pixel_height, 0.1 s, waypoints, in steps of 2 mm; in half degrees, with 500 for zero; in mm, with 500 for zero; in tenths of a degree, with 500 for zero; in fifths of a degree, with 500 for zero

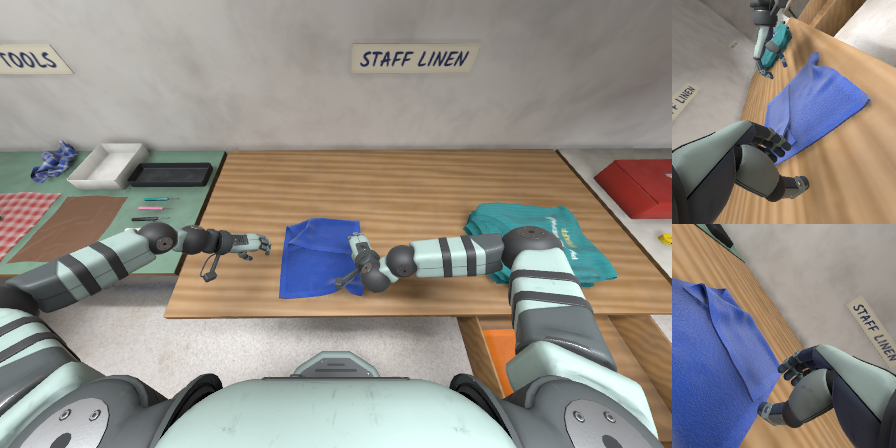R 57 637 338, -2 96 28, -17 -28 94, 43, tips 13 11 104, 18 67 105, 3 67 105, -11 68 102. L -241 637 327, 4 99 12, -92 9 -37, 39, tips 13 -14 105, 17 -65 106, 3 -65 105, -11 -66 102. Base. Head 0 55. Camera 1518, 0 82 57, 100 0 0

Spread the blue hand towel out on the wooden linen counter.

R337246441489474494501t500500500i500499500m500500500r500500500 L255254441501501500501t500500500i500500500r500500500 B500500500 E500499
